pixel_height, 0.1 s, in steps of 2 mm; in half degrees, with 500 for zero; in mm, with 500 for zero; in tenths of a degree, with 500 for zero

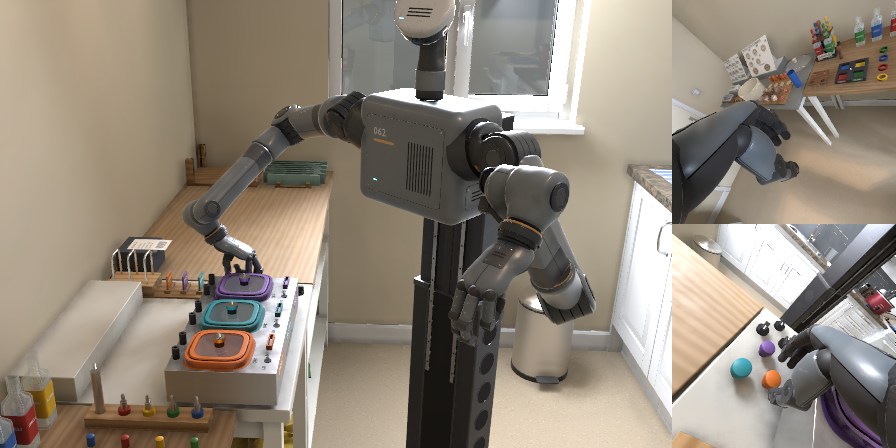R -252 848 1756, 0 100 1, 100 0 -5, 42, tips 17 17 124, 26 76 125, 6 76 124, -13 40 67. L 215 527 929, -1 100 0, 72 0 70, 36, tips 17 -20 124, 26 -73 124, 6 -73 124, -13 -40 67. Base. Camera 1767, 0 36 93, 100 -1 0

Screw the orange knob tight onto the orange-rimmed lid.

R241285448500500500497t500503500i500497500m500497500r500500501 L476327620500500500501t500500500i500500500m500499500r500500500 B500500500
